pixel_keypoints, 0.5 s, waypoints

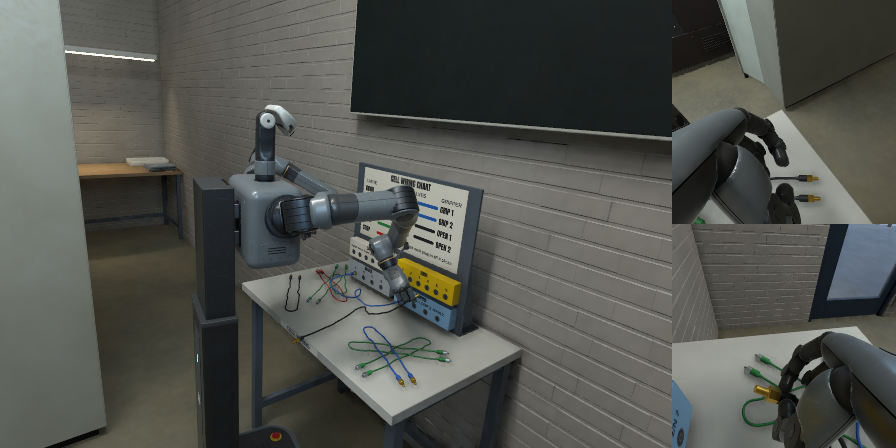R 267 272 1497, 43 83 37, 8 37 -92, 0, tips 17 39 107, 25 60 109, 6 45 64, -14 42 57. L -135 56 1899, -4 70 72, 90 -29 33, 8, tips 17 -29 107, 25 -63 108, 6 -44 75, -13 -41 67. Base. Camera 807, 6 -96 -27

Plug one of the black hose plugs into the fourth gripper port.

R579616529585644540591652536t504518490i499483489m500500499r500500500 L469489500473514501466519499t501501500i500500500m500500500r500500500 B500500500
